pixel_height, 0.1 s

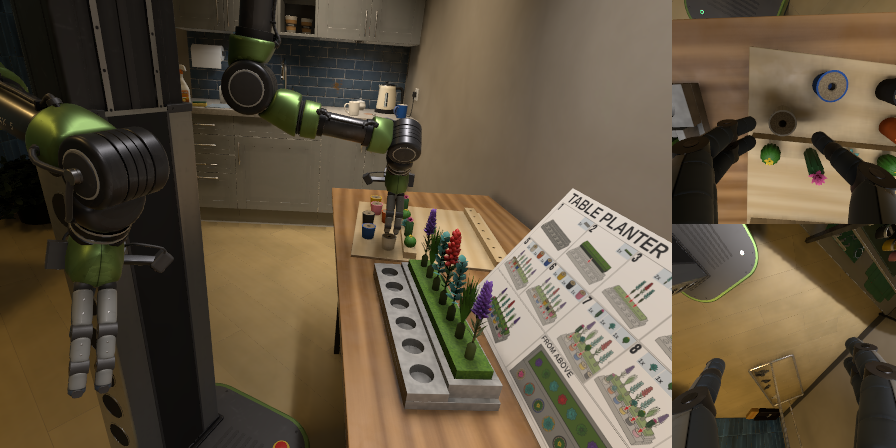R -281 334 345, -9 93 -35, 62 -22 -76, 126, tips 0 -75 146, 12 74 147, -12 74 147. L 168 369 886, 0 100 0, 9 0 100, 60, tips 0 39 145, 12 -38 146, -12 -38 147. Base. Camera 453, 3 40 92, 100 -6 0

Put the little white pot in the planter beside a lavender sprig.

R083350119i500500500m500500500 L389231056500500501491t500496500i500505500m500505500 B500500500
